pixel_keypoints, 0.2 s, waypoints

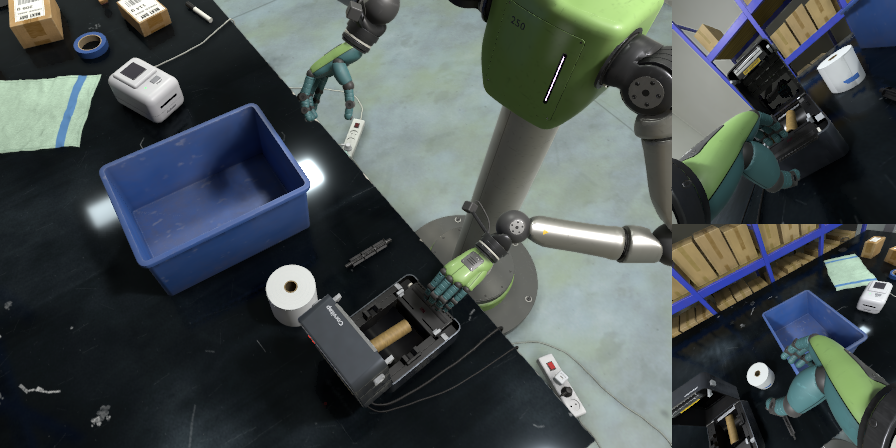R -15 -215 1059, 4 98 20, -94 -3 34, 66, tips 15 6 124, 21 87 126, 4 87 125, -12 87 122, -28 94 107. L 235 158 1236, -34 71 62, 72 -23 66, 54, tips 15 -13 124, 21 -81 125, 4 -81 126, -12 -82 122, -27 -84 109. Camera 1225, -3 -52 -85

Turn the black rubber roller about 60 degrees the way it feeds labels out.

R492263504514355514480359499t500509500i500494500m500494500r500492500l501488502 L625554509609599509591615509t500501500i500500500m500500499r500500500
